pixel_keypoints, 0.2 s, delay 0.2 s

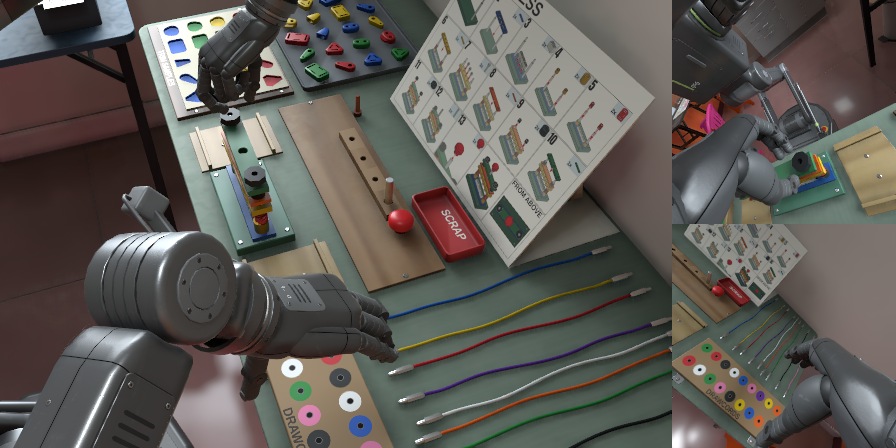R -24 120 616, 1 67 74, 86 -38 33, 96, tips 15 -12 123, 21 106 124, 4 106 125, -13 107 122, -28 104 102. L -148 -182 993, 1 67 74, 89 -35 30, 28, tips 15 -25 124, 24 -69 125, 6 -67 125, -10 -40 66, -21 -39 59. Camera 784, -1 -67 -74

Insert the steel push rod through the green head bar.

R467576500 L422204485438307486420322485t501487497i499507499m500507498r500500498l500499498
